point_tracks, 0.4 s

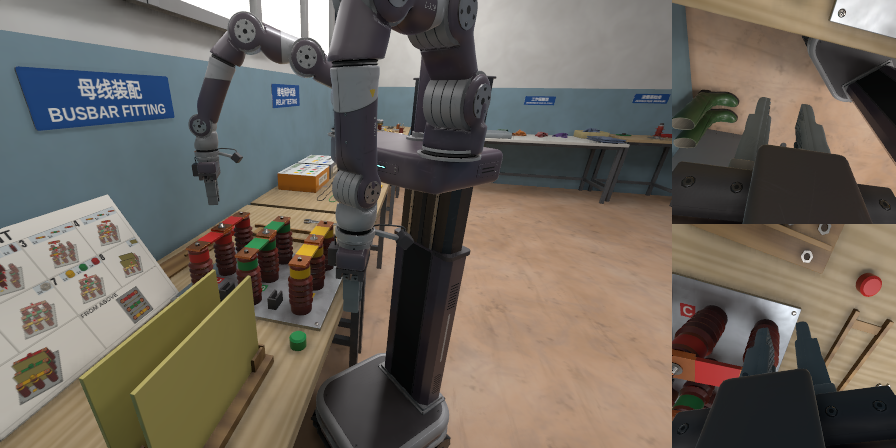R -384 -77 980, -1 93 38, -21 -37 90, 24. L 32 146 602, -1 92 38, 22 -37 90, 27. Base. Camera 1351, 1 -92 -39
0: (207.3, 160.2, 0.935)
1: (211.8, 200.6, 0.960)
2: (213.8, 196.5, 1.000)
10: (353.7, 242.9, 0.556)
11: (353.6, 291.8, 0.623)
12: (349.6, 306.2, 0.581)
base: (0.000, 0.000, 0.000)

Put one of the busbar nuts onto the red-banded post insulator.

0: (191.7, 180.8, 1.008)
1: (193.6, 217.7, 1.035)
2: (201.0, 213.1, 1.074)
10: (353.6, 242.8, 0.556)
11: (353.5, 291.7, 0.624)
12: (349.4, 306.1, 0.581)
